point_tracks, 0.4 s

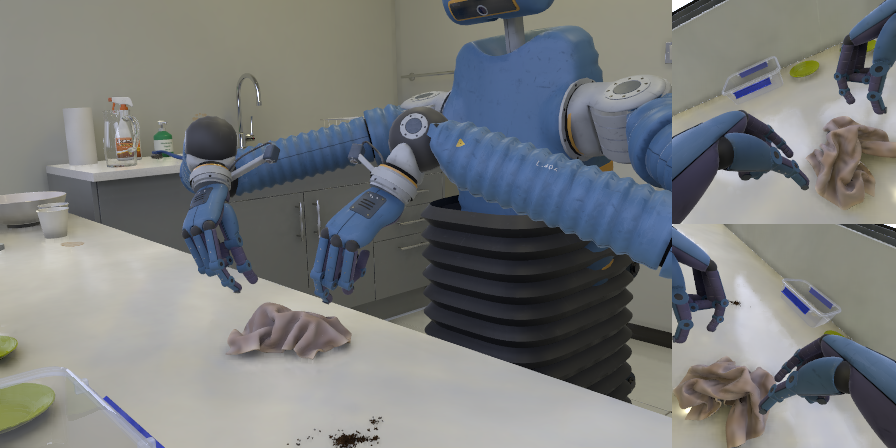R -142 84 962, 39 92 10, -36 25 -90, 18, tips 16 14 144, 15 60 142, 6 35 80, -9 32 70. L 2 91 885, -18 88 43, 63 -23 74, 18, tips 16 -15 144, 15 -60 142, 6 -35 80, -9 -32 70. Camera 344, -5 -98 -18
0: (207.6, 205.2, 0.950)
1: (246.6, 274.7, 0.979)
2: (234.0, 283.1, 0.945)
3: (0.016, 0.014, 0.144)
4: (0.015, 0.060, 0.142)
5: (0.006, 0.035, 0.080)
6: (-0.009, 0.032, 0.070)
10: (352.8, 211.6, 0.833)
11: (344.8, 285.2, 0.899)
12: (327.4, 293.7, 0.871)
13: (0.016, -0.015, 0.144)
14: (0.015, -0.060, 0.142)
15: (0.006, -0.035, 0.080)
16: (-0.009, -0.032, 0.070)

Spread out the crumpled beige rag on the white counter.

0: (207.2, 206.5, 0.949)
1: (245.5, 276.6, 0.976)
2: (234.8, 283.8, 0.947)
3: (0.015, 0.019, 0.145)
5: (0.007, 0.035, 0.080)
6: (-0.009, 0.032, 0.069)
10: (353.1, 212.7, 0.835)
11: (343.4, 286.6, 0.899)
12: (328.9, 293.8, 0.875)
13: (0.015, -0.019, 0.145)
15: (0.007, -0.034, 0.079)
16: (-0.009, -0.032, 0.069)
